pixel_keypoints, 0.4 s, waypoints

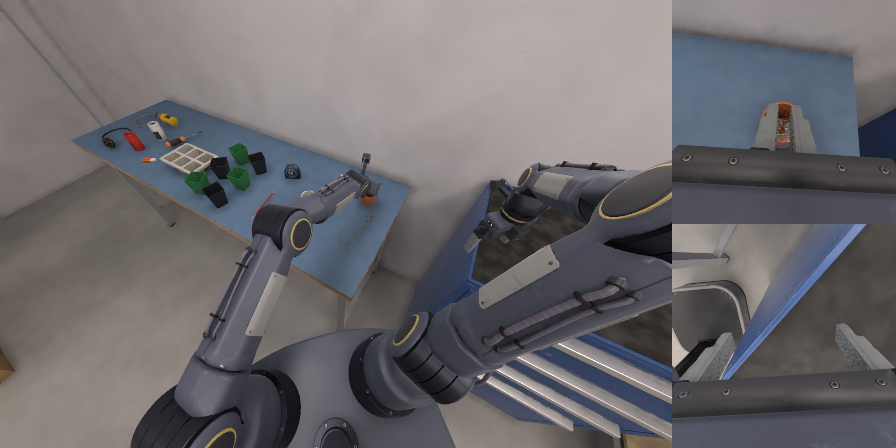R 428 54 635, 0 62 79, 97 -20 16, 110. L 130 -154 881, 34 -15 93, 89 35 -27, 12. Camera 1530, 0 -61 -79

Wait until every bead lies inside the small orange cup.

R675486499629534500668519500 L524422407544431409520419430
